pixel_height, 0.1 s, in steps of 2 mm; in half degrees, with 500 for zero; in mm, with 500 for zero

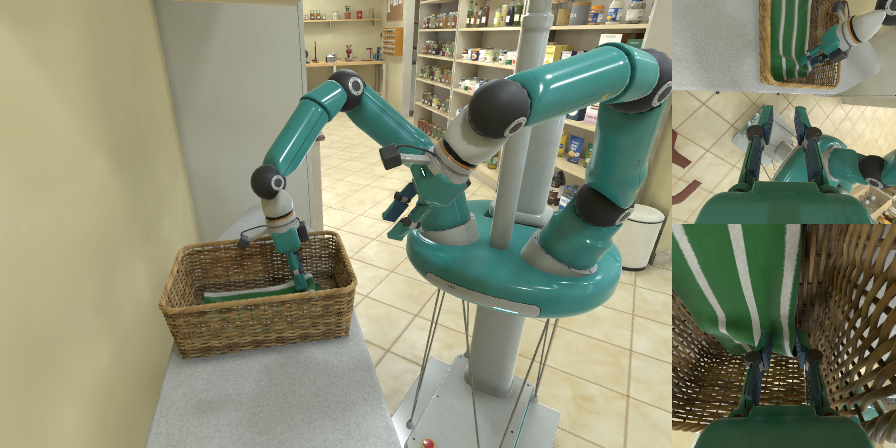R -95 501 760, 22 97 -6, -14 9 99, 30. L 90 283 588, -48 82 32, -13 -43 89, 28. Camera 1426, -1 43 90, 100 3 0

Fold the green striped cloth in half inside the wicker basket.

R298271472500500500499
